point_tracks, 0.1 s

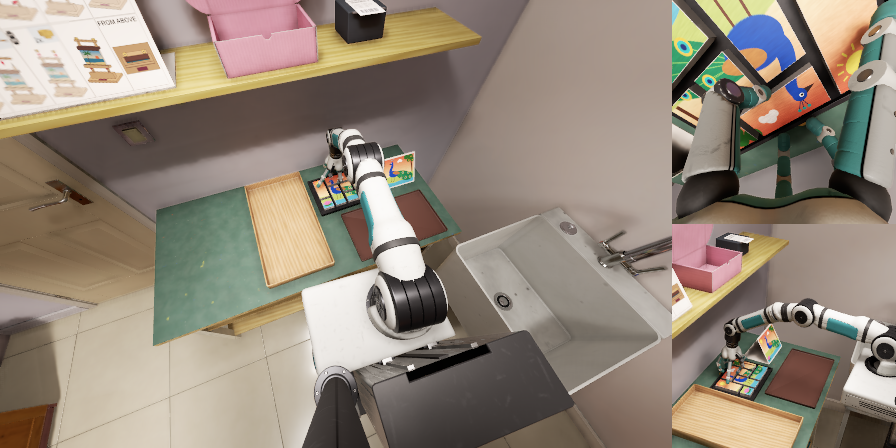R -1 -251 1172, 0 47 88, -36 -82 44, 61, tips 0 -38 147, 110 -36 132, 23 31 147, -23 32 147, -109 -36 133. Base. Camera 938, 0 -50 -87
0: (335.0, 158.5, 1.066)
1: (337.8, 180.8, 1.155)
2: (332.1, 169.5, 1.190)
3: (0.000, -0.038, 0.147)
4: (0.110, -0.036, 0.132)
5: (0.023, 0.031, 0.147)
6: (-0.023, 0.032, 0.147)
7: (-0.109, -0.036, 0.133)
base: (0.000, 0.000, 0.000)

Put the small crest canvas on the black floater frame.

0: (335.4, 155.5, 1.035)
1: (338.2, 178.4, 1.126)
2: (332.1, 165.8, 1.160)
3: (0.000, -0.042, 0.147)
4: (0.112, -0.036, 0.130)
5: (0.025, 0.033, 0.147)
6: (-0.025, 0.034, 0.147)
7: (-0.112, -0.036, 0.131)
